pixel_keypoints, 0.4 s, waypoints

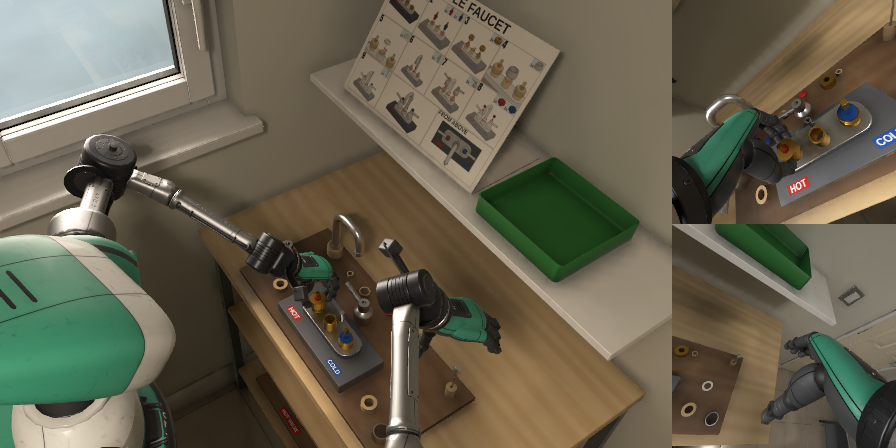R 185 192 1074, -2 69 73, 95 -21 23, 96, tips 15 -12 123, 21 106 124, 4 106 125, -13 107 122, -28 104 102. L -40 160 1425, -2 69 72, -85 37 -38, 30, tips 15 -25 124, 24 -70 125, 6 -70 125, -10 -41 57, -22 -41 52. Base. Camera 1237, 2 -69 -73

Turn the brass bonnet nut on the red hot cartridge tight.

R625609500580690500645662499 L480555501472609507488610493t501484496i499509498m500508498r500500500l500500499 B500500499
